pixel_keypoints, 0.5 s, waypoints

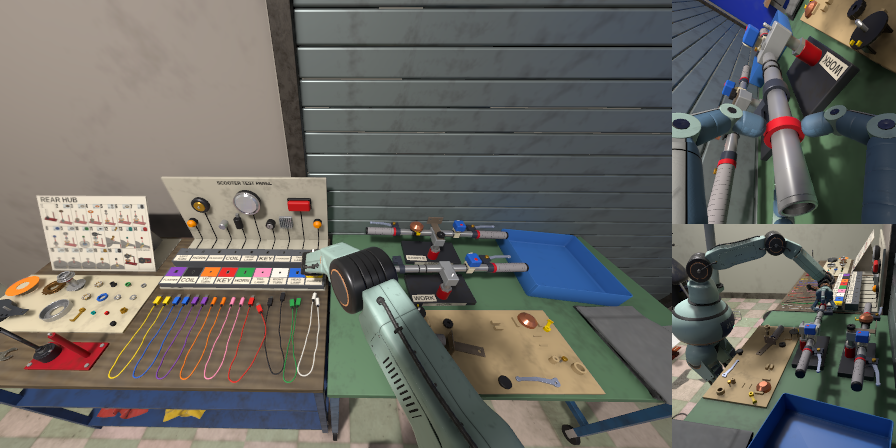R 167 159 790, 98 11 19, -20 77 61, 34, tips 0 -26 130, 21 13 131, -21 11 130. Base. Camera 739, 0 -77 -64

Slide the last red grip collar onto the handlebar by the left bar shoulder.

R514546465547556491536572492t500500501i501501501m498502501 B500500500
